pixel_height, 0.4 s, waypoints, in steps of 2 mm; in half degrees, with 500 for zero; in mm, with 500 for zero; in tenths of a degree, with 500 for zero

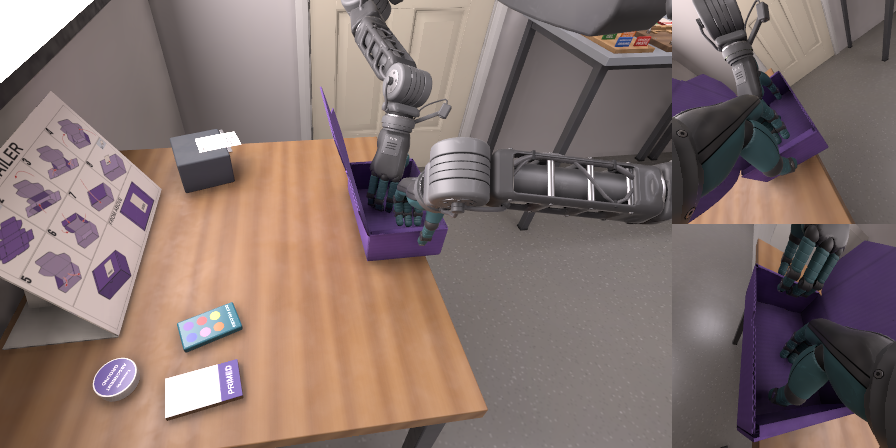R 129 524 639, 4 100 9, -35 10 -93, 52, tips 15 14 124, 21 80 126, 4 81 126, -13 80 122. L 156 474 488, 0 100 0, 14 0 -99, 31, tips 15 -24 124, 21 -70 125, 4 -70 125, -12 -70 121. Base. Camera 1275, 2 69 72, 100 -2 0

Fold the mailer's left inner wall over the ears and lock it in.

R389197371503500499507t500500500i500510500m500503501r500500500 L419230408504500500501t500501500i500500500m500500500r500500500 B500500500
